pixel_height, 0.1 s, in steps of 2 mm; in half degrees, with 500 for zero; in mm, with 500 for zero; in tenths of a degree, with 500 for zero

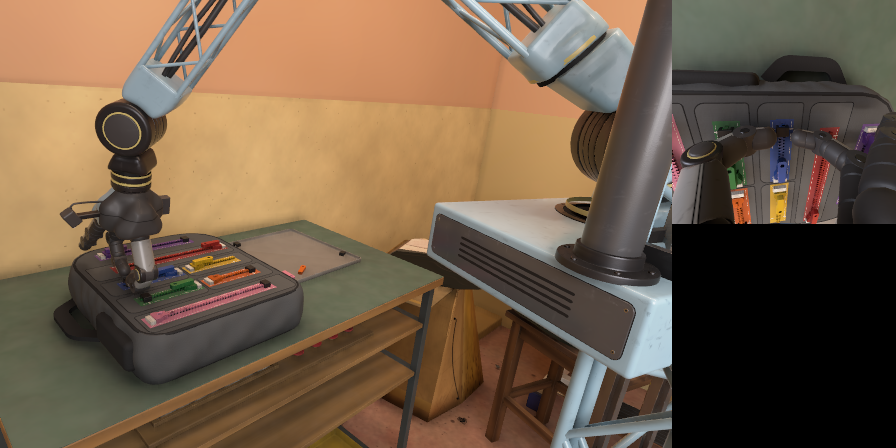R -333 367 726, -12 99 11, -70 -16 69, 17, tips 0 -21 157, 30 124 158, 0 19 160, -30 125 157. Base. Camera 1184, 3 30 95, 100 -9 0

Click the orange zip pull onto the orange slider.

R128272414500502500501t500500500i500501499m500499500r500499501 B500500500
